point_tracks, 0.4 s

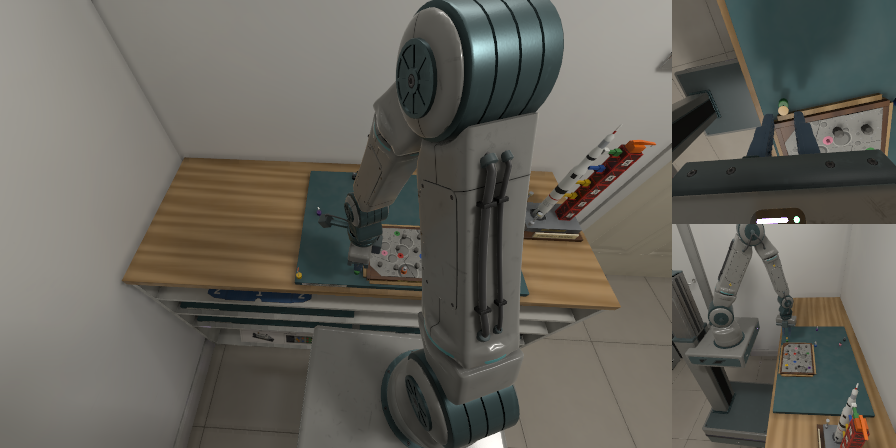R 59 96 756, 0 58 82, 20 -80 57, 24. Base. Camera 756, 0 -58 -82
0: (361.7, 234.8, 0.658)
1: (356.8, 267.9, 0.743)
2: (359.5, 253.0, 0.768)
base: (0.000, 0.000, 0.000)

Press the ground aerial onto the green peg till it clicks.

0: (360.4, 235.3, 0.661)
1: (355.6, 268.3, 0.747)
2: (358.0, 253.5, 0.772)
